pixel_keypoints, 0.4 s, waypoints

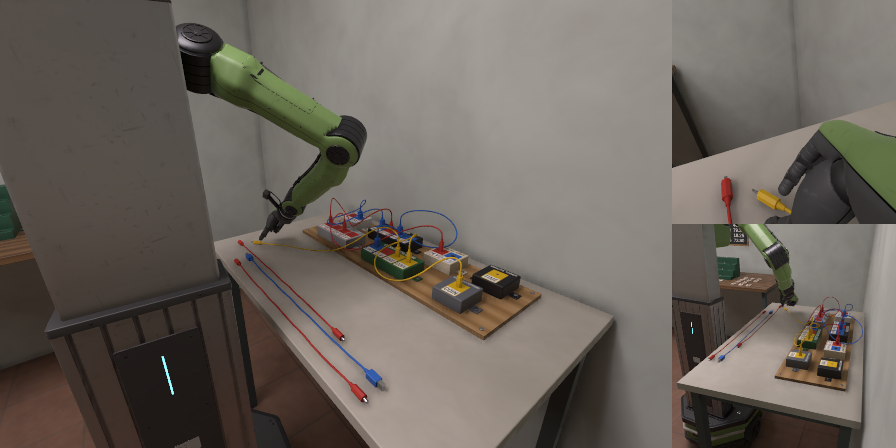R -246 35 1075, -60 75 27, 0 -33 94, 13, tips 15 27 124, 15 67 125, 7 43 74, -10 40 66. Base. Camera 1258, -2 -93 -36

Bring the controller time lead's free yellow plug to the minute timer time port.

R443486518422523535424518524t500500500i500500500m500500500r500500500 B500500500
